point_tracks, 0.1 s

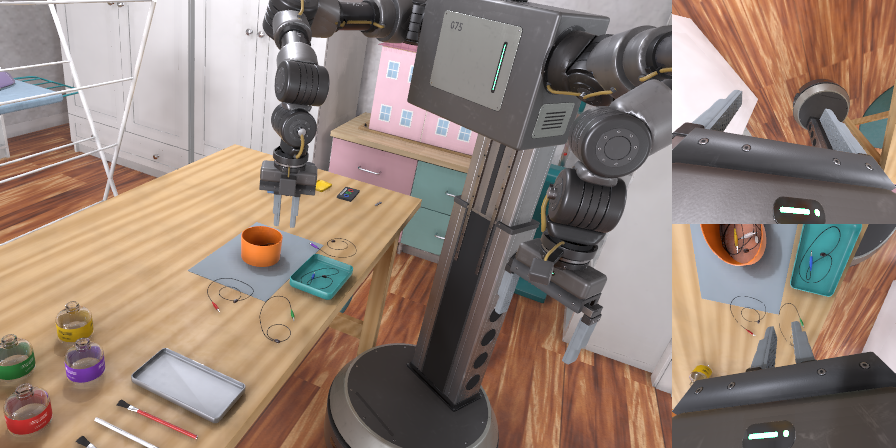R -107 -9 1080, -13 87 47, 99 10 8, 22. L 291 152 752, -13 88 46, -55 -45 70, 110. Base. Camera 693, 13 -88 -46
0: (288.7, 165.9, 1.024)
1: (273.8, 217.9, 1.078)
2: (293.9, 219.9, 1.082)
10: (561.8, 257.7, 0.697)
11: (499.7, 302.3, 0.797)
12: (573.4, 355.3, 0.707)
base: (0.000, 0.000, 0.000)

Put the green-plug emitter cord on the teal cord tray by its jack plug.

0: (301.4, 178.7, 0.977)
1: (285.0, 233.0, 1.029)
2: (306.0, 233.7, 1.038)
10: (561.8, 257.4, 0.697)
11: (499.6, 302.0, 0.798)
12: (573.3, 354.9, 0.707)
